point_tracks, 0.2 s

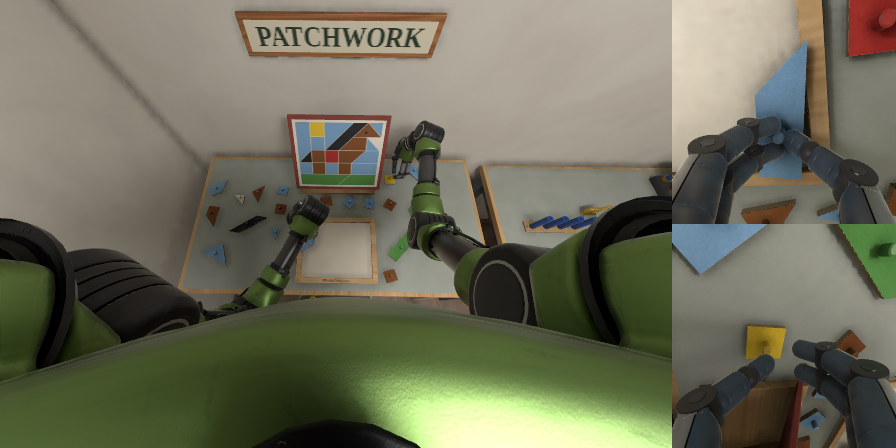R 255 -215 948, -13 58 80, 25 80 -54, 15, tips 0 -17 146, 12 16 146, -12 16 146. L -108 33 873, 12 38 92, -96 -20 21, 0, tips 0 8 145, 12 -11 147, -12 -6 145. Base. Head -2 69. Camera 1674, 0 -36 -93
0: (406.0, 147.9, 0.852)
1: (393.5, 169.3, 0.958)
2: (396.8, 175.0, 0.939)
3: (0.000, -0.017, 0.146)
4: (0.012, 0.016, 0.146)
5: (-0.012, 0.016, 0.146)
10: (299.0, 219.3, 0.763)
11: (304.8, 231.0, 0.875)
12: (309.6, 232.1, 0.871)
13: (0.000, 0.008, 0.145)
14: (0.012, -0.011, 0.147)
15: (-0.012, -0.006, 0.145)
base: (0.000, 0.000, 0.000)
head: (-0.037, 1.199)

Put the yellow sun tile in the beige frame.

0: (405.0, 147.9, 0.854)
1: (392.7, 169.2, 0.960)
2: (396.0, 174.9, 0.940)
10: (298.8, 219.0, 0.764)
11: (304.6, 230.9, 0.876)
12: (309.5, 231.8, 0.872)
13: (0.000, 0.006, 0.144)
14: (0.012, -0.006, 0.145)
